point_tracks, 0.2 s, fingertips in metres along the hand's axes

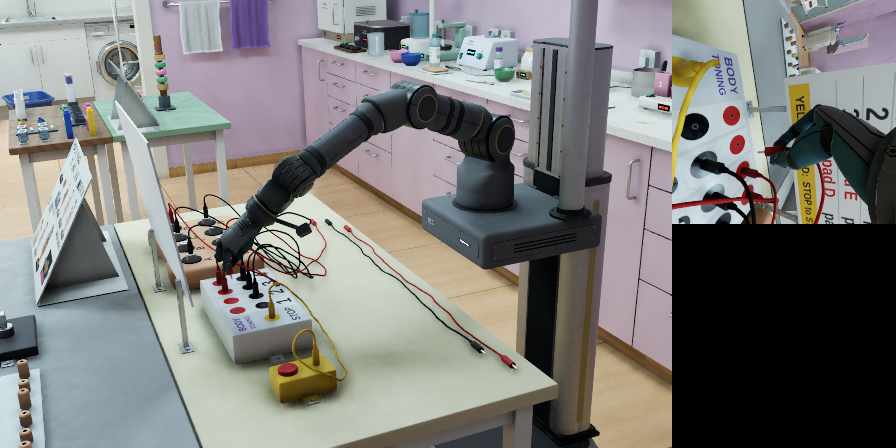R -205 80 1461, -30 69 65, -74 26 -62, 2, tips 9 27 105, 14 45 106, 5 38 53. Base. Camera 1456, -4 -94 -34
0: (241.1, 221.2, 1.383)
1: (231.8, 263.4, 1.468)
2: (222.2, 266.8, 1.454)
3 thumb: (0.009, 0.027, 0.105)
4 index: (0.014, 0.045, 0.106)
5 middle: (0.005, 0.038, 0.053)
base: (0.000, 0.000, 0.000)

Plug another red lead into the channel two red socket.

0: (242.5, 234.6, 1.391)
1: (232.5, 276.1, 1.475)
2: (223.8, 279.2, 1.463)
3 thumb: (0.014, 0.040, 0.102)
4 index: (0.015, 0.037, 0.103)
5 middle: (0.005, 0.037, 0.054)
